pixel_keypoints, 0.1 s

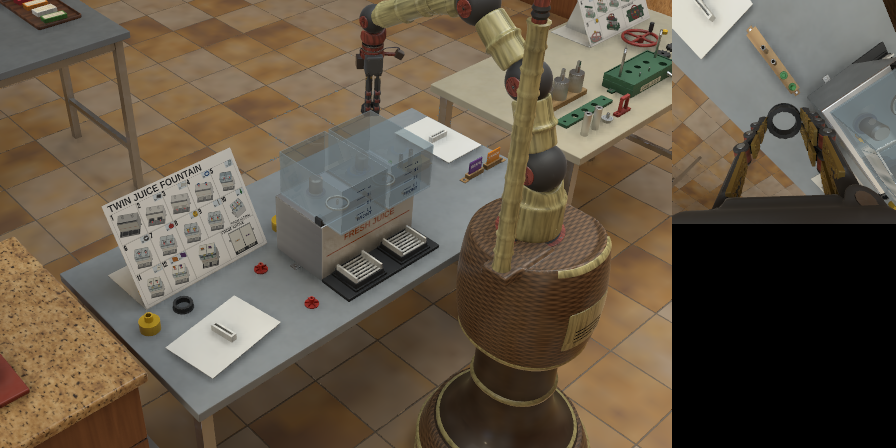R 103 -361 2651, -2 79 61, 11 61 -79, 53. Base. Camera 1616, 1 -79 -61

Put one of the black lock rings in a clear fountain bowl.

R534250482528299480537313484 B500500500
